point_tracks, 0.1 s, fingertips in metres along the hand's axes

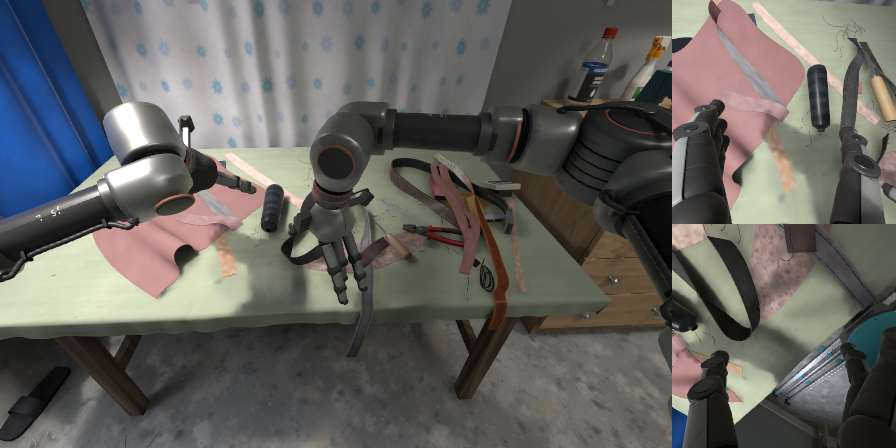R -37 59 586, -19 68 70, 63 64 -44, 126, tips 0 -76 145, 23 102 129, 0 74 147, -23 102 129. L -252 -71 641, 0 17 99, 100 -1 0, 126, tips 0 76 145, 23 -74 147, 0 -74 147, -23 -74 147. Base. Head -12 38. Camera 489, 0 -79 -62
0: (326.5, 208.5, 0.502)
1: (293.0, 229.1, 0.619)
2: (340.1, 282.6, 0.554)
3 thumb: (0.000, -0.076, 0.145)
4 index: (0.023, 0.102, 0.129)
5 middle: (0.000, 0.074, 0.147)
6 ring: (-0.023, 0.102, 0.129)
10: (184.4, 168.0, 0.523)
11: (247.7, 187.8, 0.641)
12: (176.2, 188.3, 0.641)
13 thumb: (0.000, 0.076, 0.145)
14 index: (0.023, -0.074, 0.147)
15 middle: (0.000, -0.074, 0.147)
16 ring: (-0.023, -0.074, 0.147)
base: (0.000, 0.000, 0.000)
head: (-0.207, 0.663)

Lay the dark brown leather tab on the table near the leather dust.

0: (336.0, 196.4, 0.515)
1: (313.5, 215.9, 0.644)
2: (367.9, 258.0, 0.581)
3 thumb: (0.000, -0.075, 0.145)
4 index: (0.023, 0.102, 0.130)
6 ring: (-0.023, 0.102, 0.130)
10: (184.5, 168.3, 0.523)
11: (247.8, 188.1, 0.642)
12: (176.4, 188.6, 0.641)
